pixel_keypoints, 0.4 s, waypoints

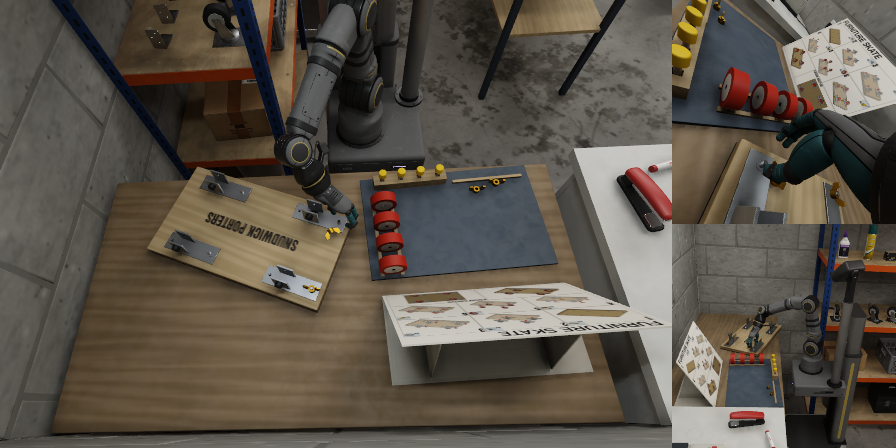R 13 -18 922, 5 44 90, 78 54 -31, 35, tips 13 16 105, 20 63 106, 5 63 106. Base. Camera 890, -5 -44 -90

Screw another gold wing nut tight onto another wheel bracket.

R493464464488482472499506477t500506499i500496499m500496499 B500500500
